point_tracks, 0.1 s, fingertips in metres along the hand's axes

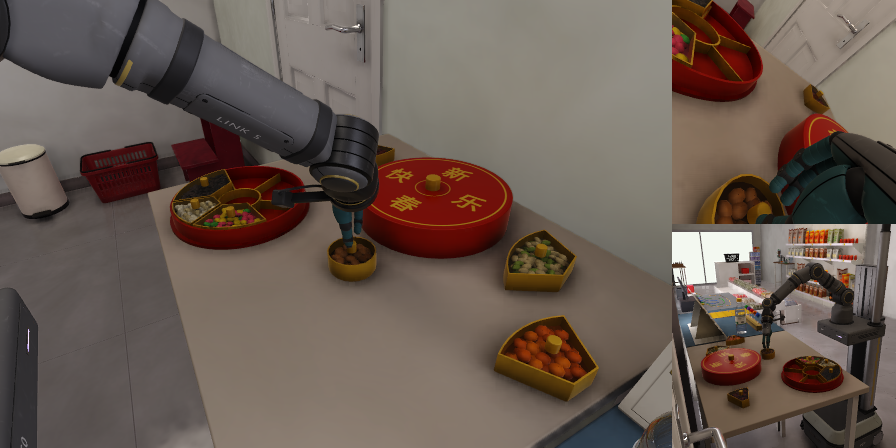R 21 15 613, 5 80 60, 14 -60 79, 19, tips 13 24 104, 18 56 105, 3 56 105. Base. Camera 1254, -5 -84 -54
0: (345.9, 161.8, 0.541)
1: (347.5, 241.2, 0.598)
2: (350.4, 225.1, 0.628)
3 thumb: (0.013, 0.024, 0.104)
4 index: (0.018, 0.056, 0.105)
5 middle: (0.003, 0.056, 0.105)
base: (0.000, 0.000, 0.000)

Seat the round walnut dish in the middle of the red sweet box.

0: (346.6, 170.6, 0.550)
1: (348.6, 246.9, 0.608)
2: (351.0, 233.3, 0.634)
3 thumb: (0.013, 0.028, 0.104)
4 index: (0.018, 0.053, 0.105)
5 middle: (0.003, 0.052, 0.105)
